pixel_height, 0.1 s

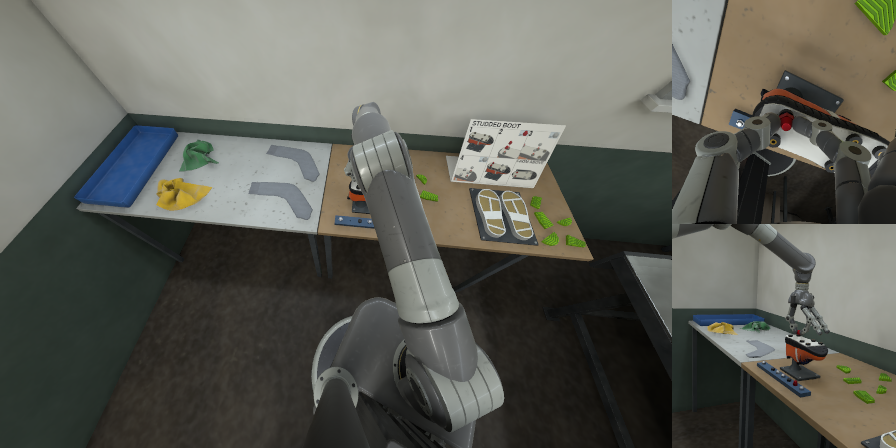R 101 754 674, -1 100 -1, 96 1 28, 13, tips 0 -16 177, 30 126 156, 0 20 176, -30 126 155. Camera 935, 0 87 50, 100 0 0

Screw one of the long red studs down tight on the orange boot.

R358175178500553499487t500509497i500500501m500494498r500500500
